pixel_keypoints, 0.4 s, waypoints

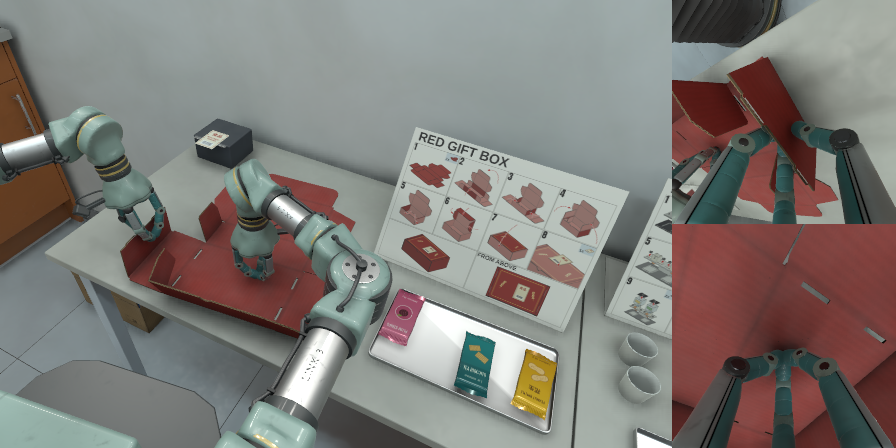R -165 104 956, -6 73 68, -29 64 -71, 0, tips 0 -7 145, 5 1 146, -5 2 146. L -393 20 953, 19 78 59, -93 -5 37, 5, tips 0 18 147, 6 -2 147, -6 -2 147. Base. Camera 746, 6 -74 -67

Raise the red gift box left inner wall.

R418520512429562528416596492t500530478i463480464m537480464 L293446502308514509329517498t500470480i465518463m534518464 B500500500
